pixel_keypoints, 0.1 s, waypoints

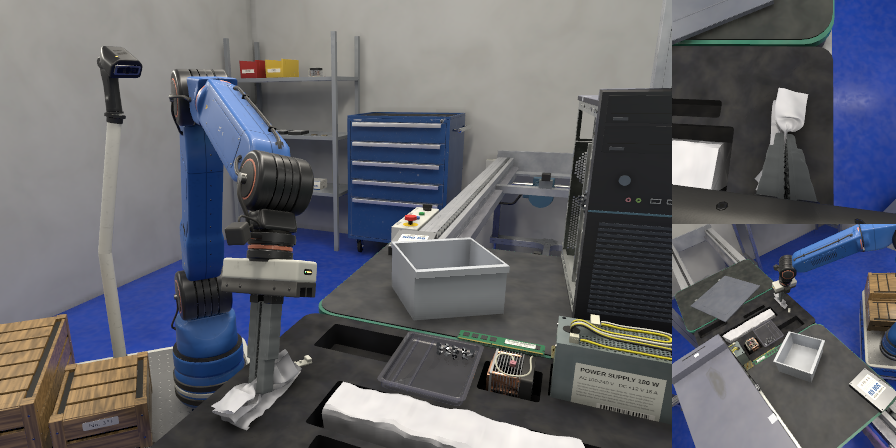R -101 214 668, -6 99 -11, -86 1 51, 2. Camera 404, -1 -96 -27

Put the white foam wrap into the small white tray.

R441517491440651493429649490
